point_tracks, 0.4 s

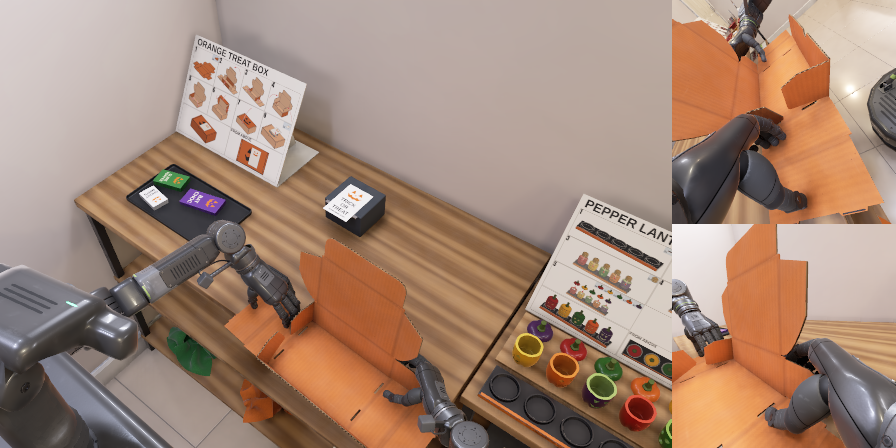R 118 319 1231, -70 8 71, 24 -91 34, 56, tips 15 12 124, 21 83 125, 4 82 125, -13 83 121, -27 84 109. L -151 206 1364, 2 67 75, -86 -37 36, 78, tips 15 0 125, 21 -94 126, 4 -92 125, -12 -95 121, -27 -92 108. Base. Camera 1958, -1 -68 -74
0: (438.8, 382.2, 1.146)
1: (387.6, 394.3, 1.219)
2: (395.0, 358.0, 1.244)
3: (0.015, 0.012, 0.124)
4: (0.021, 0.083, 0.125)
5: (0.004, 0.082, 0.125)
6: (-0.013, 0.083, 0.121)
7: (-0.027, 0.084, 0.109)
10: (264.3, 281.4, 1.274)
11: (252.7, 303.2, 1.381)
12: (287.3, 321.3, 1.346)
13: (0.015, 0.000, 0.125)
14: (0.021, -0.094, 0.126)
15: (0.004, -0.092, 0.125)
16: (-0.012, -0.095, 0.121)
17: (-0.027, -0.092, 0.108)
base: (0.000, 0.000, 0.000)

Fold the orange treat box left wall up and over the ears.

0: (435.5, 392.7, 1.153)
1: (385.5, 400.5, 1.231)
2: (392.6, 364.5, 1.249)
3: (0.015, 0.011, 0.124)
4: (0.021, 0.081, 0.126)
7: (-0.028, 0.084, 0.109)
10: (265.7, 286.8, 1.285)
11: (251.0, 306.9, 1.391)
12: (286.7, 326.5, 1.359)
13: (0.015, -0.001, 0.125)
14: (0.021, -0.092, 0.126)
15: (0.002, -0.102, 0.128)
16: (-0.012, -0.095, 0.122)
17: (-0.028, -0.096, 0.106)
